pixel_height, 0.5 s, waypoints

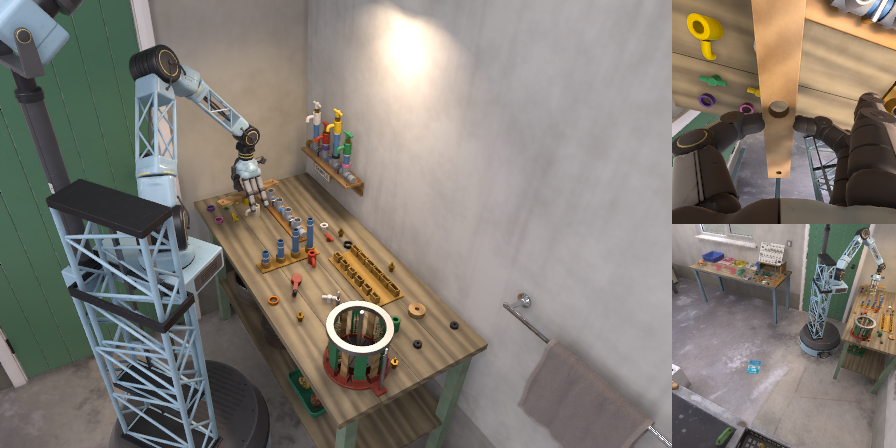R -324 1138 1713, -6 100 -5, 69 0 -73, 32, tips 0 -35 157, 30 104 173, 0 20 159, -30 96 176. Base. Camera 1291, 3 59 80, 100 -5 0

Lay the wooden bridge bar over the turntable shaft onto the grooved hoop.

R259204189499475499485t500518492i500504497m500475485r500500500 B500500500
